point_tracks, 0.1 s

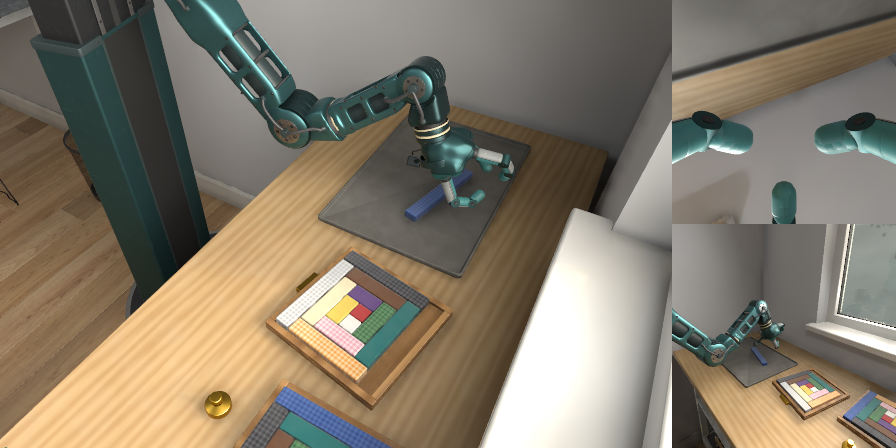R 289 -78 944, 81 41 42, 52 -84 -18, 48, tips 0 -32 136, 28 16 137, -27 16 136. Base. Camera 1473, 0 -71 -70
0: (445.4, 149.6, 0.894)
1: (482.0, 196.1, 0.950)
2: (503.1, 164.8, 0.938)
3: (0.000, -0.032, 0.136)
4: (0.028, 0.016, 0.137)
5: (-0.027, 0.016, 0.136)
base: (0.000, 0.000, 0.000)

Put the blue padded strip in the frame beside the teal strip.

0: (447.2, 143.8, 0.908)
1: (478.1, 188.1, 0.976)
2: (490.0, 155.6, 0.983)
3: (0.000, -0.031, 0.137)
4: (0.028, 0.016, 0.136)
5: (-0.028, 0.016, 0.136)
